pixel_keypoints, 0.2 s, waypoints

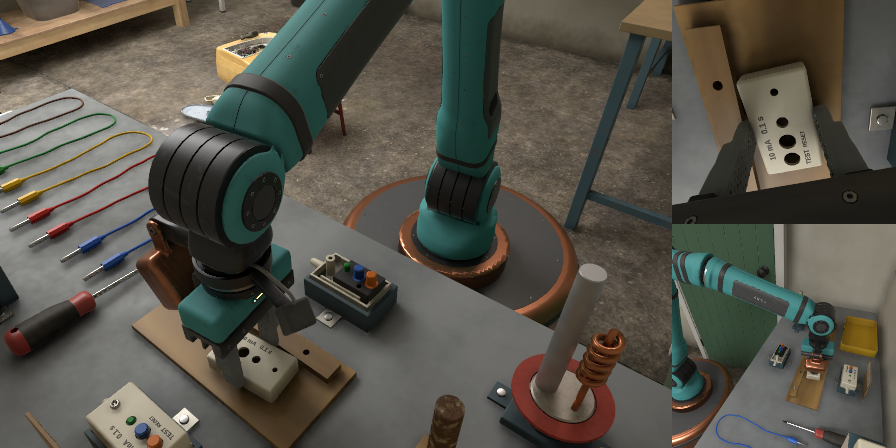R -90 140 561, 1 77 64, -53 55 -65, 49. Camera 497, -1 -77 -64

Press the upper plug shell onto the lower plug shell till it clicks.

R398560483431652482395713490
